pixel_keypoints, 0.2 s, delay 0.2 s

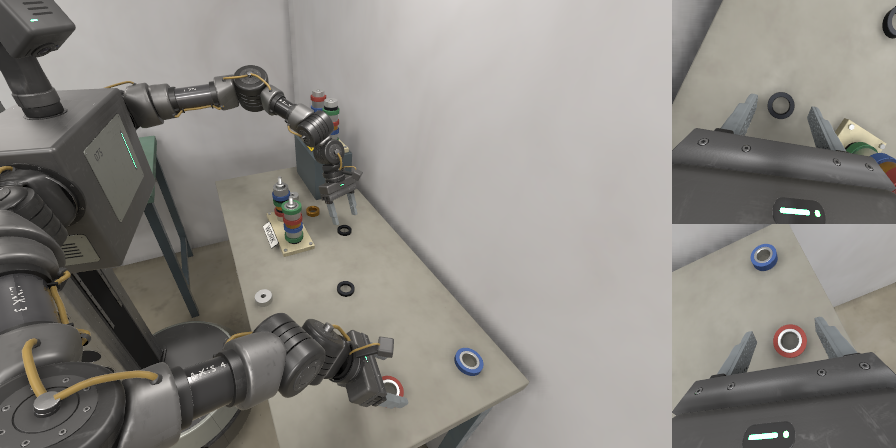R 106 294 603, 68 47 56, 21 61 -77, 82. L 29 -26 1006, 24 90 35, -74 41 -54, 71. Base. Camera 667, 1 -78 -62

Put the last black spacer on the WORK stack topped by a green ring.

R513706500545690500564768500 L499442513498501515517487510
